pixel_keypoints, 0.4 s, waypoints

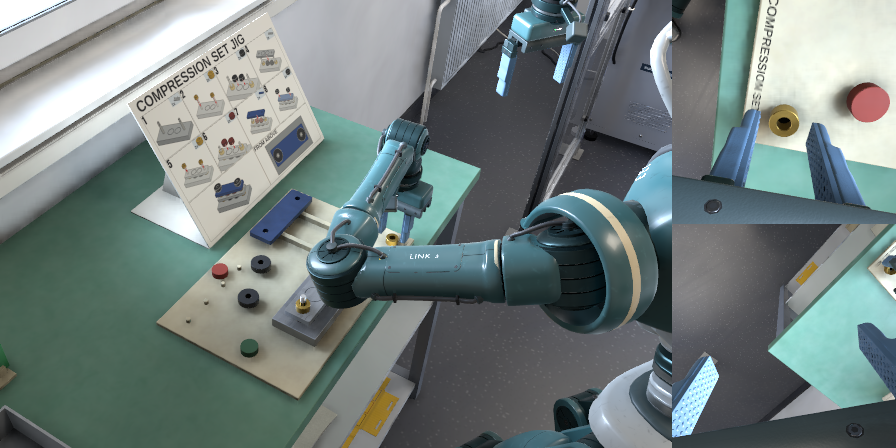R 332 -242 1192, -5 74 67, -90 26 -35, 110. L 108 13 1324, -5 74 67, -86 -38 35, 38. Base. Camera 933, 5 -74 -67

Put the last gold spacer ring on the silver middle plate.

R712187500 L562444507548512504563522510 B500500500
